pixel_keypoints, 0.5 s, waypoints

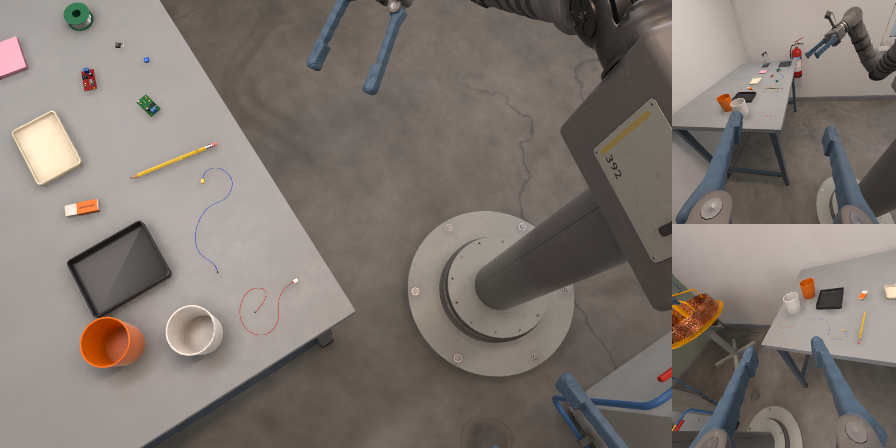R 12 -228 834, -39 89 23, -83 -45 33, 84. L 240 239 680, -64 -59 49, 77 -49 42, 124. Camera 1000, 0 -26 -96

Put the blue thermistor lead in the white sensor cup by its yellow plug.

R449282517418376585412351561 L782887500729736500656848500
